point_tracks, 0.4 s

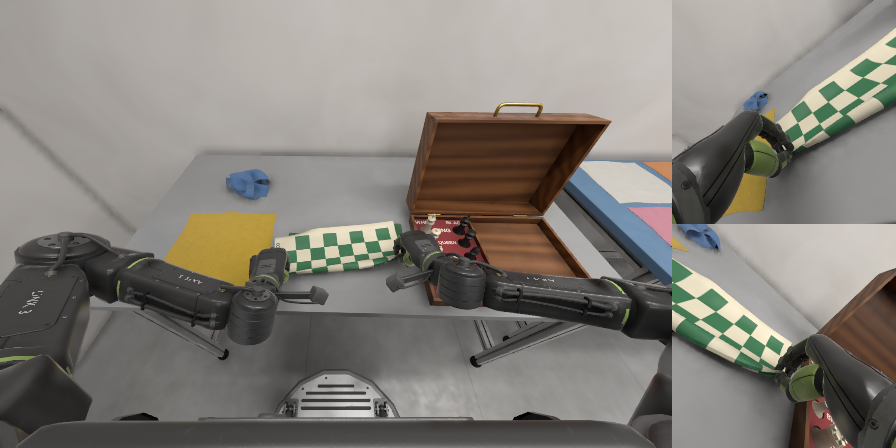R 172 85 592, -3 40 92, -13 -91 40, 0, tips 17 44 122, 23 58 124, 5 55 123, -10 43 56, -22 42 51. L -131 120 560, -4 41 91, 13 91 -40, 0, tips 16 -45 122, 23 -54 124, 5 -53 123, -10 -43 56, -22 -41 51. Base. Head 0 49. Camera 530, 0 -66 -75
0: (417.0, 239.9, 0.482)
1: (401.2, 258.7, 0.588)
2: (399.3, 251.4, 0.596)
3: (0.017, 0.044, 0.122)
4: (0.023, 0.058, 0.124)
5: (0.005, 0.055, 0.123)
6: (-0.010, 0.043, 0.056)
7: (-0.022, 0.042, 0.051)
10: (272.1, 258.5, 0.450)
11: (282.8, 275.1, 0.556)
12: (282.5, 267.1, 0.564)
13: (0.016, -0.045, 0.122)
14: (0.023, -0.054, 0.124)
15: (0.005, -0.053, 0.123)
16: (-0.010, -0.043, 0.056)
17: (-0.022, -0.041, 0.051)
base: (0.000, 0.000, 0.000)
head: (-0.001, 0.850)

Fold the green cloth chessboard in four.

0: (417.6, 223.4, 0.471)
1: (402.1, 247.0, 0.575)
2: (400.3, 239.8, 0.584)
3: (0.018, 0.064, 0.112)
4: (0.021, 0.046, 0.120)
5: (0.005, 0.046, 0.119)
10: (268.7, 236.7, 0.438)
11: (280.3, 259.2, 0.542)
12: (280.3, 251.3, 0.550)
13: (0.018, -0.065, 0.112)
14: (0.021, -0.043, 0.120)
15: (0.005, -0.044, 0.119)
16: (-0.011, -0.042, 0.057)
